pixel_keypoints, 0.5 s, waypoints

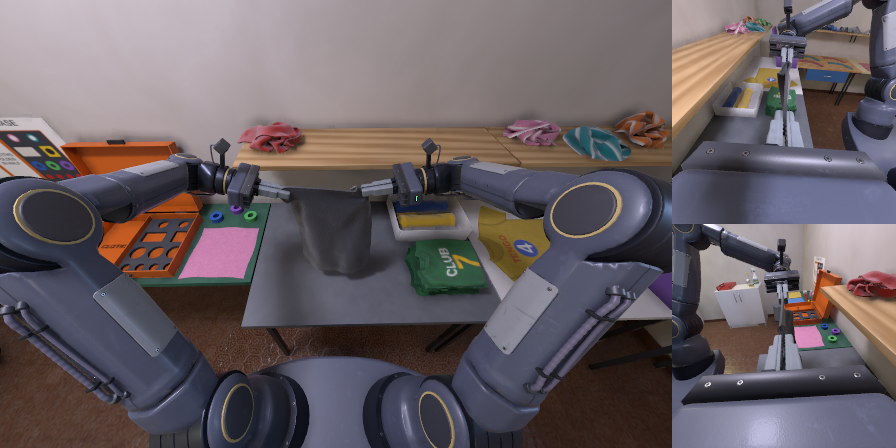R 76 -84 556, -98 14 14, -1 -74 67, 4. L -127 -78 561, 96 18 22, 1 74 -67, 3. Base. Head 0 48. Camera 774, 0 -67 -74

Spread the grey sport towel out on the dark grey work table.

R580435499531451505531445496 L397437501447455505448449496 B500500500 E501500
